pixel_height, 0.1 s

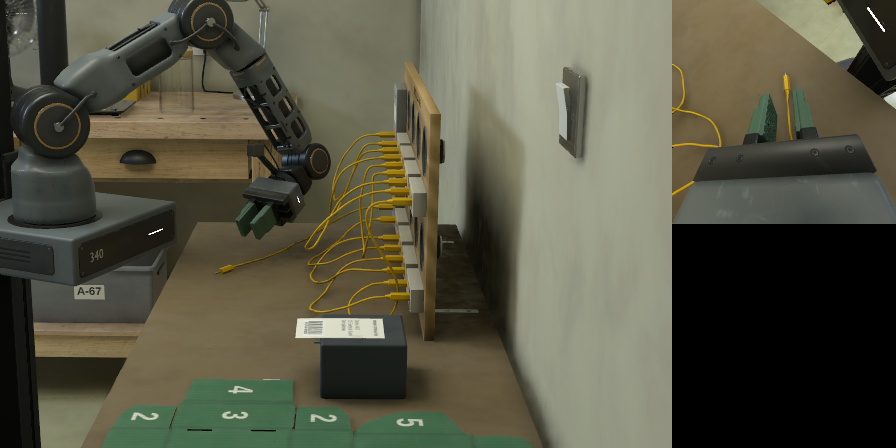R -148 498 1942, -50 48 -72, -82 -1 57, 23. Base. Camera 568, 0 25 97, 100 -1 0

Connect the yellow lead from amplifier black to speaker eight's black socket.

R249226068500500500500 B500500500
